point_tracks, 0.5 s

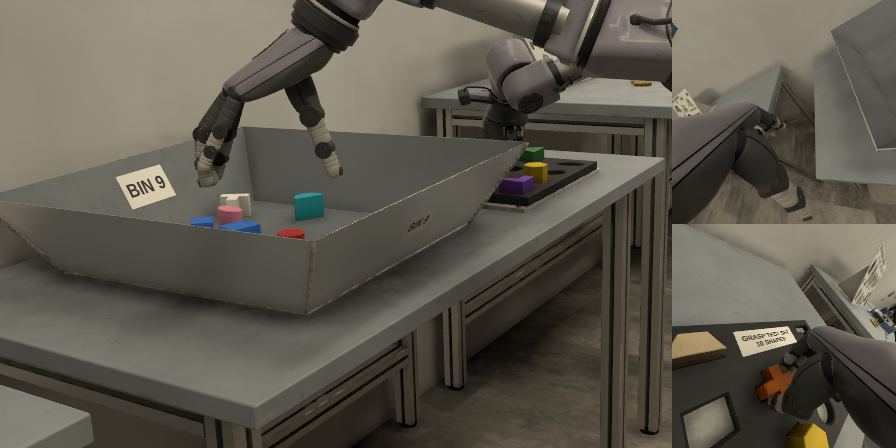R 296 -103 1809, 8 97 25, 0 -25 97, 28, tips 15 22 124, 22 62 125, 5 68 125, -12 43 55, -28 40 50. L -62 -54 956, 6 96 26, 99 -3 -10, 96, tips 15 12 123, 26 -105 124, 5 -106 125, -16 -106 122, -40 -102 103. Base. Camera 1149, -6 -96 -26
0: (493.4, 101.6, 1.779)
1: (498.2, 169.4, 1.785)
2: (494.1, 164.2, 1.832)
3: (0.015, 0.022, 0.124)
4: (0.022, 0.062, 0.125)
5: (0.005, 0.068, 0.125)
6: (-0.012, 0.043, 0.055)
7: (-0.028, 0.040, 0.050)
10: (261.9, 42.1, 0.925)
11: (330.8, 165.1, 0.950)
12: (212.7, 169.4, 0.962)
13: (0.015, 0.012, 0.123)
14: (0.026, -0.105, 0.124)
15: (0.005, -0.106, 0.125)
16: (-0.016, -0.106, 0.122)
17: (-0.040, -0.102, 0.103)
base: (0.000, 0.000, 0.000)

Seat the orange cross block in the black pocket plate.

0: (491.1, 80.4, 1.769)
1: (496.7, 149.5, 1.766)
2: (491.2, 143.2, 1.830)
3: (0.015, 0.013, 0.125)
4: (0.023, 0.076, 0.125)
5: (0.005, 0.079, 0.125)
6: (-0.012, 0.041, 0.060)
7: (-0.028, 0.039, 0.054)
10: (261.9, 42.1, 0.925)
11: (330.8, 165.0, 0.950)
12: (212.7, 169.4, 0.962)
